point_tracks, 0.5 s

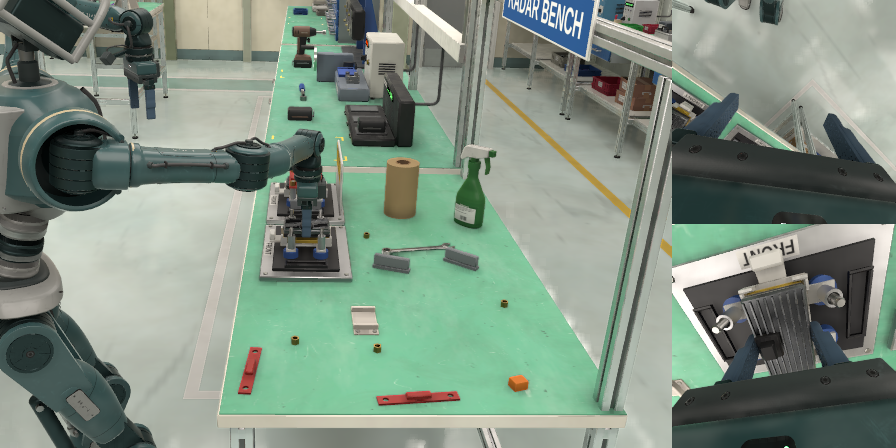R -72 5 1766, -4 92 39, -5 -39 92, 64. L -479 -286 1808, -3 92 39, -54 -34 77, 110. Base. Camera 1619, 3 -92 -39
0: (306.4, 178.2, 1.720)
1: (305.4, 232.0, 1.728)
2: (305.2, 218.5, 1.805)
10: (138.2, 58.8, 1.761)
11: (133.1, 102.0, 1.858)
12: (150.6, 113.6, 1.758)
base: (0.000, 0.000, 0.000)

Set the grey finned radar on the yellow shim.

0: (306.2, 180.5, 1.722)
1: (305.2, 233.4, 1.734)
2: (305.0, 221.4, 1.802)
10: (138.1, 58.8, 1.761)
11: (133.1, 102.0, 1.858)
12: (150.5, 113.6, 1.758)
